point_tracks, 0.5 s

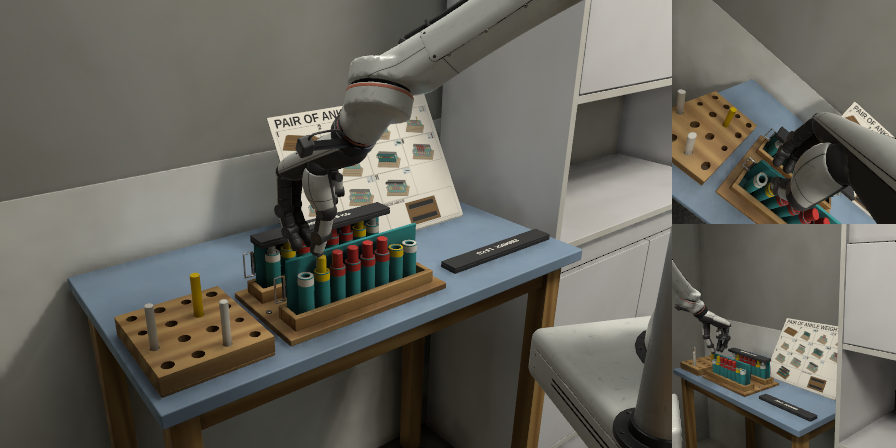R -42 26 1016, 1 91 42, -64 -32 70, 15, tips 21 47 176, 34 84 178, 9 84 177, -14 61 82, -31 59 74. Base. Camera 1357, -1 -93 -38
0: (306.2, 167.7, 0.966)
1: (315.1, 243.3, 1.004)
2: (301.5, 235.8, 1.029)
3: (0.021, 0.047, 0.176)
4: (0.034, 0.084, 0.178)
5: (0.009, 0.084, 0.177)
6: (-0.014, 0.061, 0.082)
7: (-0.031, 0.059, 0.074)
base: (0.000, 0.000, 0.000)

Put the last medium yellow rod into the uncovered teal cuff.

0: (234.4, 170.6, 0.951)
1: (246.8, 248.4, 0.984)
2: (233.2, 240.0, 1.013)
3: (0.022, 0.046, 0.176)
4: (0.034, 0.087, 0.178)
5: (0.009, 0.086, 0.177)
6: (-0.014, 0.057, 0.093)
7: (-0.030, 0.056, 0.083)
